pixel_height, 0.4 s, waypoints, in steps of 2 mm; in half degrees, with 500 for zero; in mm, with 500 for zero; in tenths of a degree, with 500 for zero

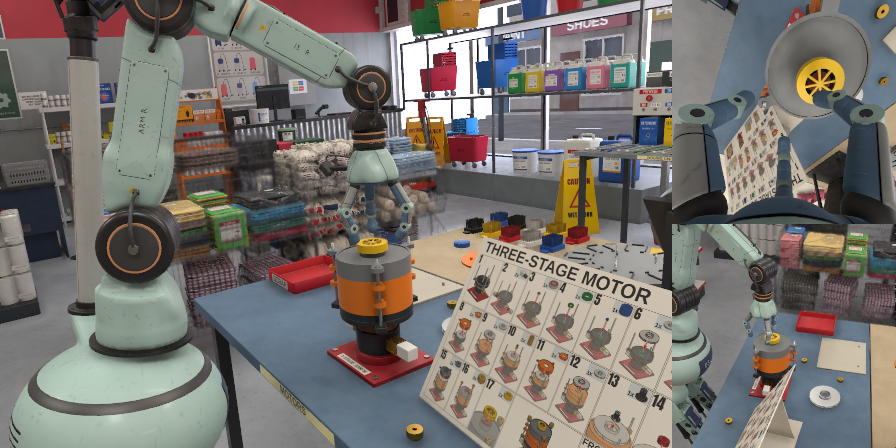R 52 246 932, 0 100 -1, 83 0 55, 74, tips 0 -45 146, 39 23 146, -39 22 147. Base. Camera 1327, -2 24 97, 100 8 0

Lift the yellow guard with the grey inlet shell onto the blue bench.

R370224540501503500501t500500500i500499500m500500500 B500500500
